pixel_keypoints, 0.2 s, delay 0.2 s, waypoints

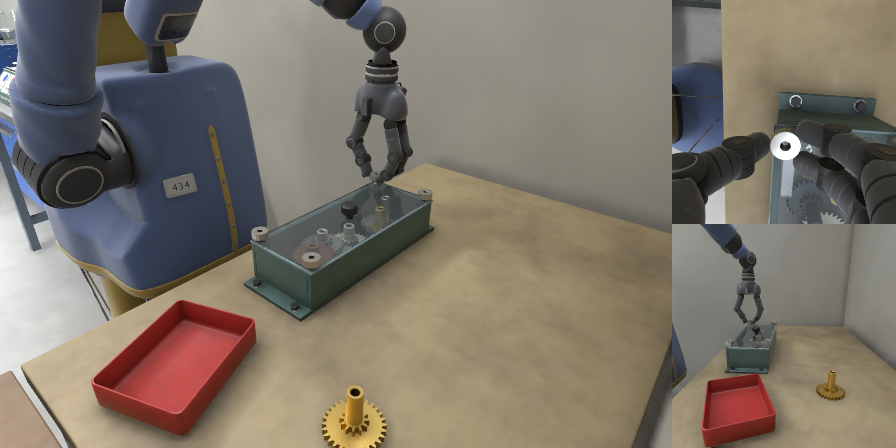R 82 -109 940, -1 88 48, 75 32 -57, 21, tips 0 -23 177, 15 20 178, -15 19 178. Base. Camera 1283, 0 -88 -48

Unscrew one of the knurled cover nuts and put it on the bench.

R543330500539411512541424489t500495500i500505500m500506500 B499500500
